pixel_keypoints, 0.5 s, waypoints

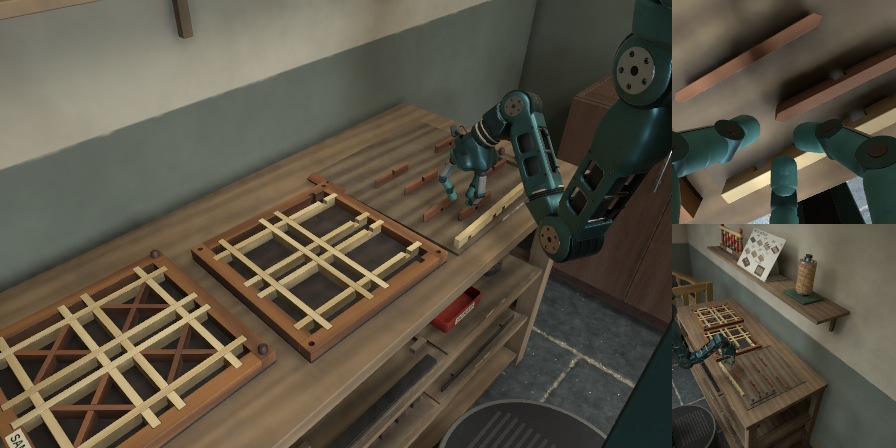R 295 -63 1190, 1 75 66, 98 14 -17, 23, tips 0 -27 153, 14 8 153, -14 8 153. Base. Camera 745, 0 -80 -60

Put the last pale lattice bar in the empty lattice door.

R690373569669434566688445551i500500500m500500500 B500500500
